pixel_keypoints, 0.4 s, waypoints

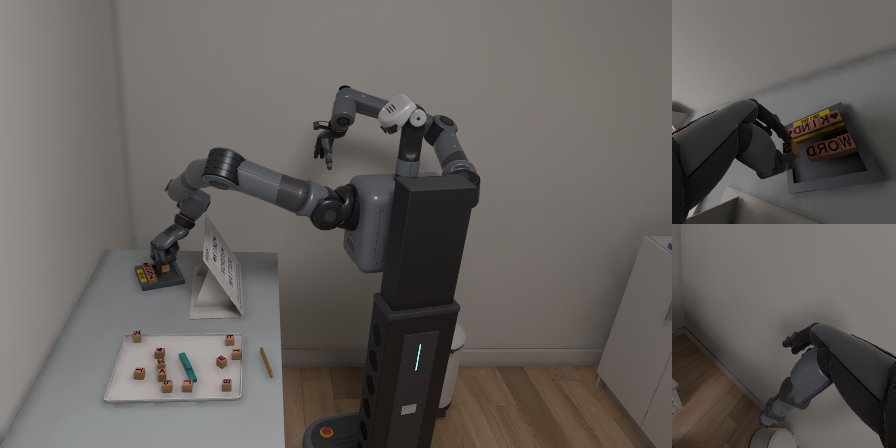R -41 -219 1947, -8 90 42, -32 -43 85, 96, tips 17 -13 122, 29 106 123, 6 107 125, -18 107 121. L -528 123 1746, -9 90 42, 72 -24 66, 7, tips 16 -30 123, 25 -62 125, 6 -45 63, -13 -42 57. Base. Camera 959, 8 -90 -42

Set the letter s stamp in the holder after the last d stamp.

R490353500 L330513504333563502328565506t502490497i499510497m500500501r500500500 B500500500
